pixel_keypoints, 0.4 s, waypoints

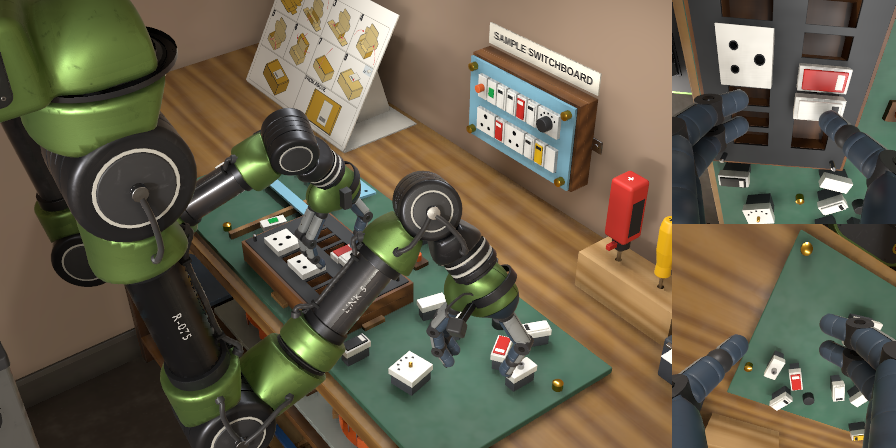R 183 173 1175, 6 81 59, -91 -21 37, 56, tips 0 -37 146, 12 36 147, -12 36 147. L 0 40 1480, 3 81 58, 84 -33 42, 55, tips 0 37 146, 12 -36 147, -12 -36 147. Base. Camera 1006, -6 -81 -59

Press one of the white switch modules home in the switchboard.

R643592500671711499611686501 L495464508517542508476568507t500500500i500499500m500500500 B500500500
